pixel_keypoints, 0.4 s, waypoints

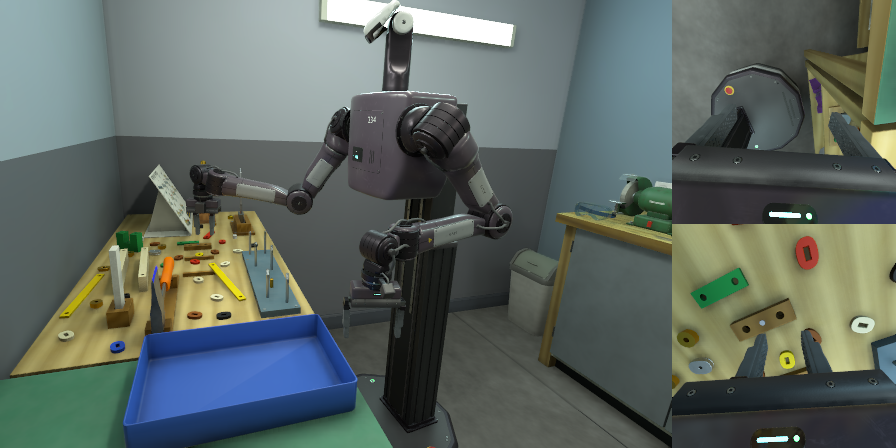R -477 27 1376, -4 97 25, 100 4 3, 40. L 84 252 887, -5 96 26, -100 -2 -9, 110. Base. Camera 1252, 5 -97 -26

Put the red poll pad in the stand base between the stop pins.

R371449605366492603380493603 L538588500
